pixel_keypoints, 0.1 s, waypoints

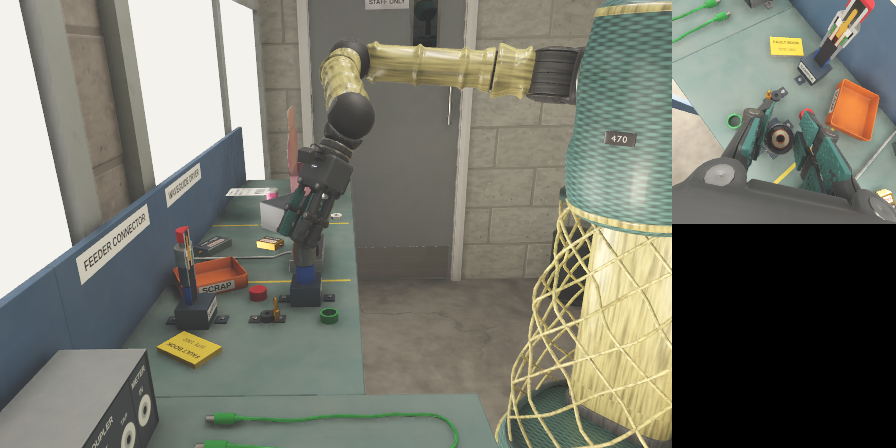R -67 13 899, -41 91 -2, -60 -25 76, 37. Base. Camera 449, -3 -94 -33

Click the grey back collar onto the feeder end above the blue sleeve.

R489418499465510515459505484 B500500500
